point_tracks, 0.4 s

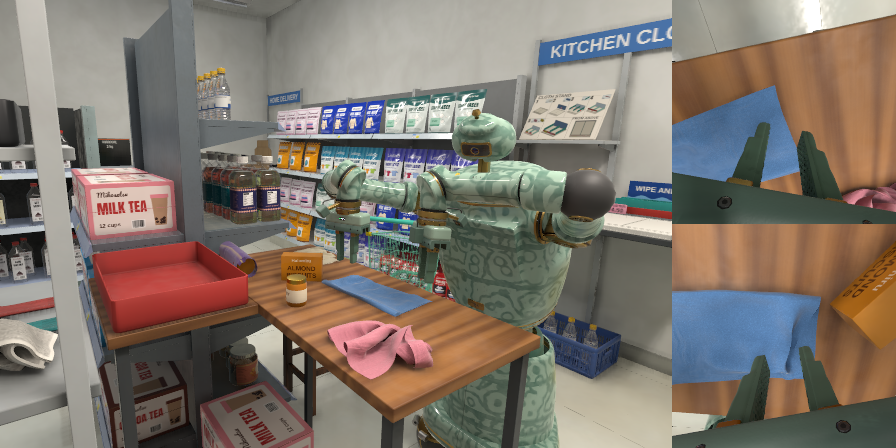R 29 87 1069, -1 98 21, -81 -13 57, 30. L 208 120 937, -8 99 14, 19 15 -97, 28. Base. Camera 374, 2 -98 -20
0: (346.7, 211.3, 1.044)
1: (353.7, 257.7, 1.055)
2: (338.2, 254.4, 1.083)
10: (430.6, 223.5, 0.921)
11: (429.1, 277.6, 0.914)
12: (420.7, 271.9, 0.960)
base: (0.000, 0.000, 0.000)

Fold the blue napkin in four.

0: (345.6, 212.9, 1.030)
1: (351.8, 260.3, 1.038)
2: (337.4, 256.2, 1.071)
10: (427.6, 224.0, 0.919)
11: (429.9, 278.0, 0.917)
12: (417.3, 272.2, 0.960)
